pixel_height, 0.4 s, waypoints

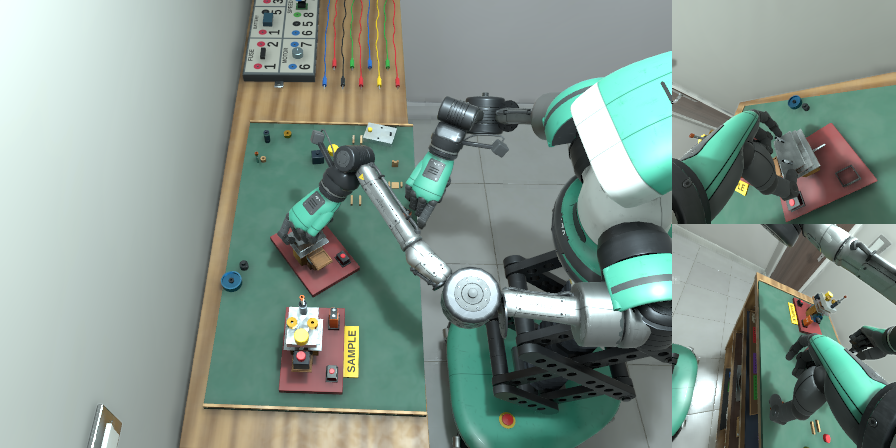R 196 1031 739, 2 100 0, -52 1 -85, 39, tips 15 10 115, 15 84 116, 6 43 75, -10 40 66, -21 39 60. L -67 1042 694, -1 100 4, 83 -1 55, 37, tips 15 -11 114, 15 -82 115, 6 -45 63, -10 -43 56, -22 -42 51. Base. Camera 1157, 0 82 57, 100 0 0

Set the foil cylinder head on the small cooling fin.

R429212126500500500501t500500500i500500500m500500499r500500499l500500500 L305230126500500500501t500501500i500500500m500501506r500502503l501501504 B500500500
